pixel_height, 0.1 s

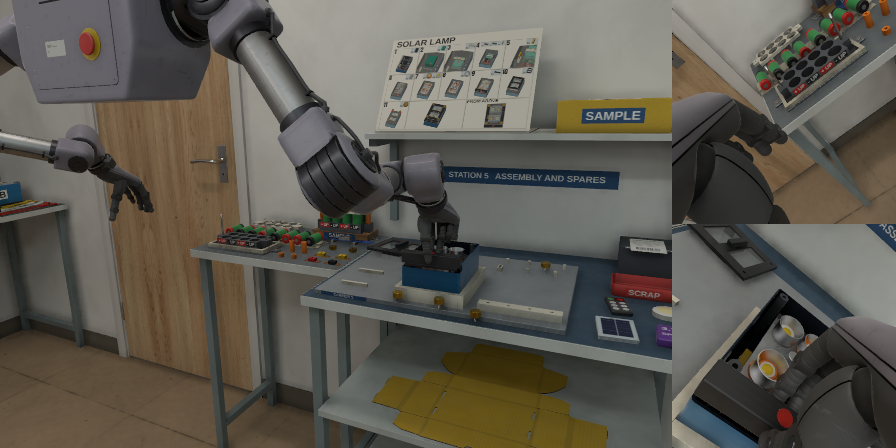R 200 334 1070, 0 100 0, 45 0 89, 17, tips 15 29 124, 22 61 125, 5 61 125, -12 43 56, -28 40 51. L -563 273 1341, 0 100 0, -48 0 -88, 96, tips 15 12 123, 26 -105 124, 5 -106 125, -16 -106 122, -40 -102 103. Base. Camera 451, -1 23 97, 100 3 0

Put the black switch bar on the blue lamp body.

R430256112500500500485t503528489i499485494m500488495r500500500l500500500 L130211178t500500500 B500500500
